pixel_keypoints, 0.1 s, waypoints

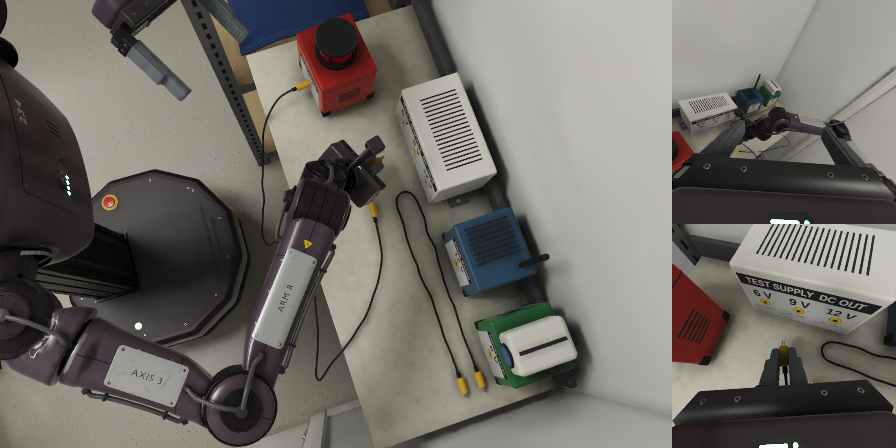R 69 -110 1057, 45 -26 86, 66 74 -13, 12. L -148 -194 668, 68 67 30, -46 71 -53, 110. Camera 1082, 0 -18 -98

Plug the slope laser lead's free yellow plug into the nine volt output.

R512407508542395504548408505 L293137500
